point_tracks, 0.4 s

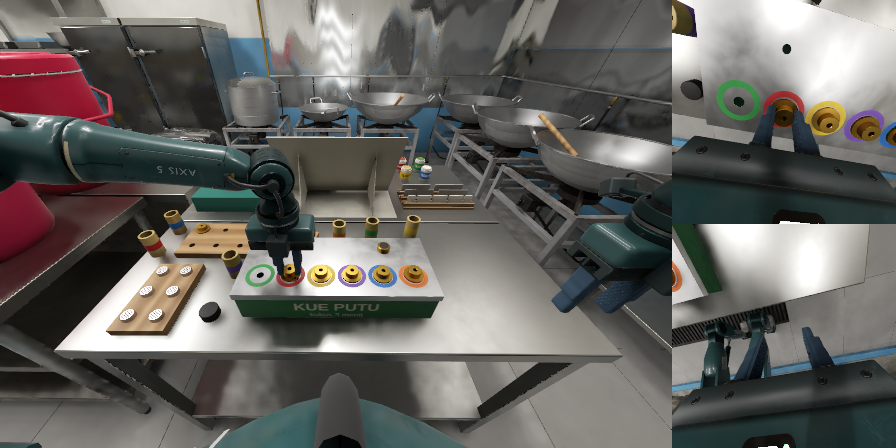R 344 107 308, 0 79 61, 100 1 -1, 50. L -95 89 456, 0 78 63, 100 1 -1, 24. Base. Head 1 38. Camera 469, 0 -79 -62
0: (664.2, 234.6, 0.234)
1: (559.8, 300.6, 0.308)
2: (611.2, 301.2, 0.307)
10: (279.4, 220.5, 0.381)
11: (299.4, 267.0, 0.456)
12: (277.7, 266.8, 0.456)
base: (0.000, 0.000, 0.000)
head: (0.013, 0.664)

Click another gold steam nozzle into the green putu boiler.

0: (662.7, 234.3, 0.235)
1: (559.1, 300.3, 0.309)
2: (610.4, 300.8, 0.308)
10: (279.9, 224.7, 0.388)
11: (293.5, 270.0, 0.462)
12: (283.8, 269.9, 0.462)
